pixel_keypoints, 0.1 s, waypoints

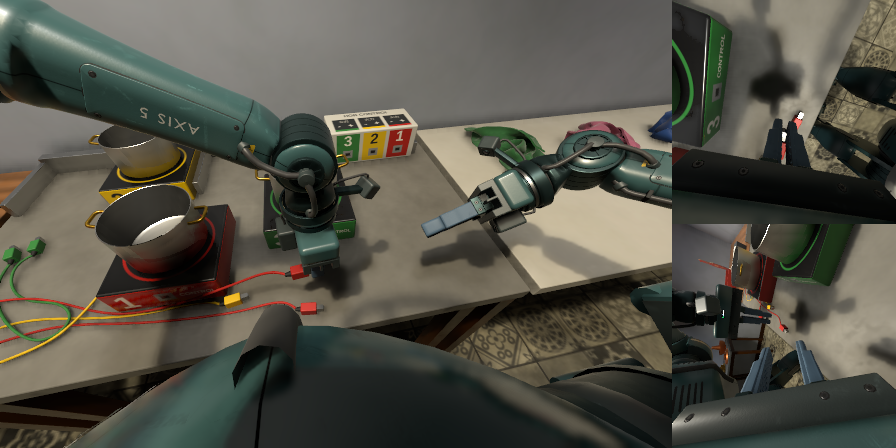R 149 7 393, -85 43 29, 36 8 93, 34. L -32 69 407, 0 66 75, 26 72 -64, 7. Base. Head -11 49. Camera 443, 0 -66 -75

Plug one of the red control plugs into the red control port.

R674452499594504500594507500 L472476474479565483477549473 B500500500 E501500
